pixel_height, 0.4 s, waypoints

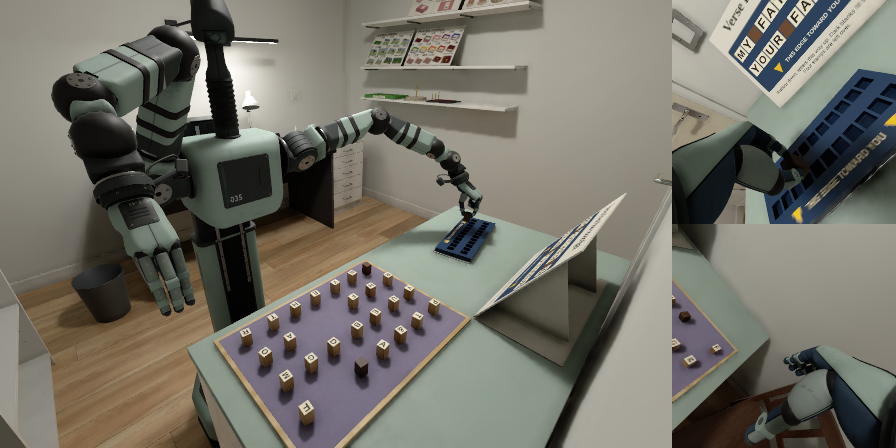R -223 258 342, 0 100 0, 67 0 -74, 81, tips 13 -10 103, 18 89 104, 3 90 105, -11 90 102. L 471 475 1019, 0 100 0, -80 0 59, 8, tips 13 -25 105, 13 -52 105, 6 -38 52, -8 -36 47. Base. Camera 561, 0 45 89, 100 1 0

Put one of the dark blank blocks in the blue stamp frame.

R171281303500500500500 L467220059500495499492t501491498i502510497m500500500r500501501 B500500500
